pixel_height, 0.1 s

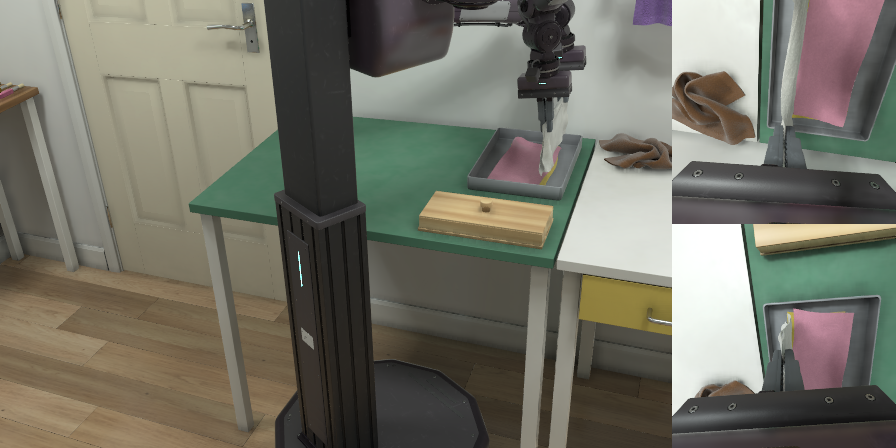R 429 709 1661, 9 99 -9, -91 12 39, 2. L 510 709 1835, 11 99 -5, -91 12 39, 2. Base. Camera 862, -3 49 87, 100 7 0

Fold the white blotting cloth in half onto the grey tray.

R544129143498500494498 L561100143498500495498
